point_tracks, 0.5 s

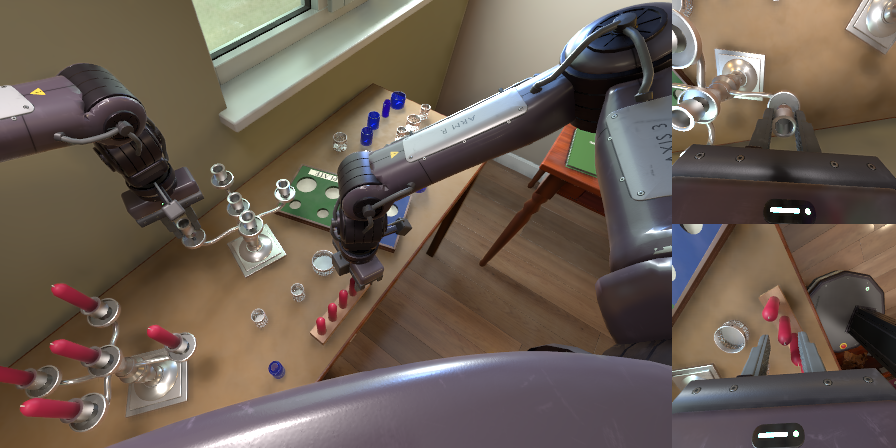R 39 111 661, 0 56 83, 47 74 -49, 35. L -294 6 618, -1 56 83, -82 48 -32, 25. Base. Camera 1499, 0 -55 -83
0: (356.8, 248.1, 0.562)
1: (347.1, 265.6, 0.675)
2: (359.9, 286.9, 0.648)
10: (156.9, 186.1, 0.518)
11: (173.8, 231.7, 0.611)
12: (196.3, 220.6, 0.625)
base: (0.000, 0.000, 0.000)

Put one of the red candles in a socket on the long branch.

0: (356.5, 256.2, 0.585)
1: (347.2, 271.9, 0.699)
2: (359.6, 292.7, 0.672)
10: (161.8, 193.5, 0.533)
11: (183.9, 233.8, 0.629)
12: (193.6, 229.0, 0.636)
